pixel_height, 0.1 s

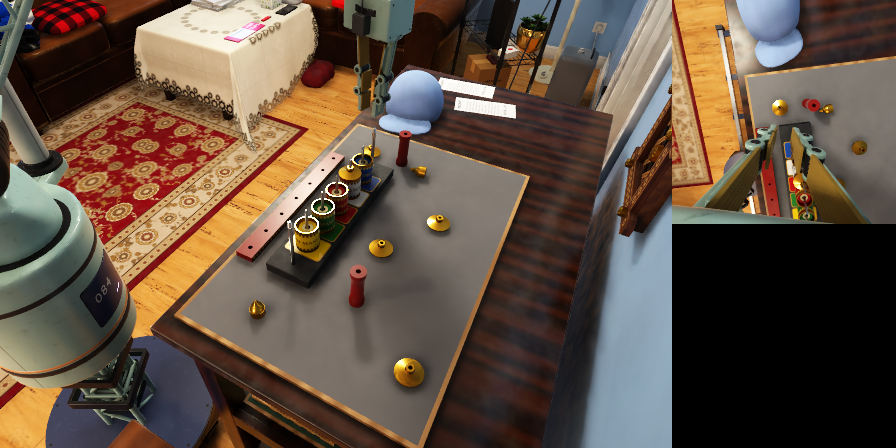R 84 524 914, -1 100 -2, 72 0 -70, 28. Camera 707, 0 71 70, 100 0 0

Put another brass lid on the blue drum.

R373111140502500499500
